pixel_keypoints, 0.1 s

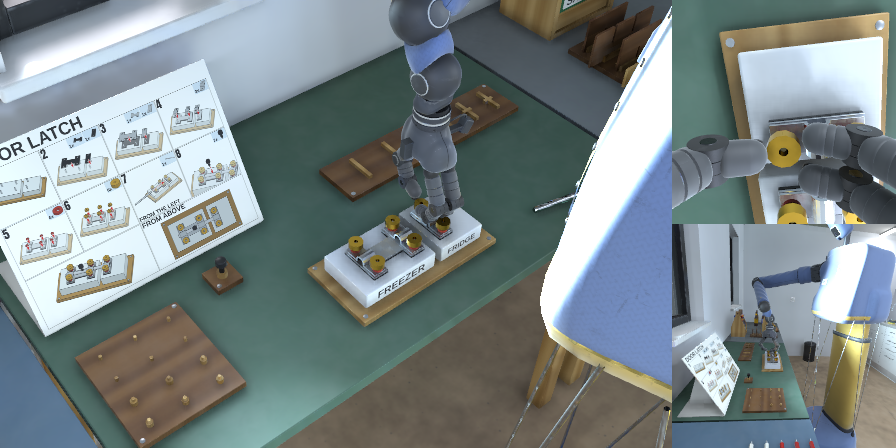R 146 -35 1504, -1 71 70, 48 62 -62, 21, tips 0 -23 159, 15 21 160, -15 21 160. Base. Camera 1111, 1 -71 -71

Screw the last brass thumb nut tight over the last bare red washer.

R590386500575460497592474503t500503498i500498499m500498499
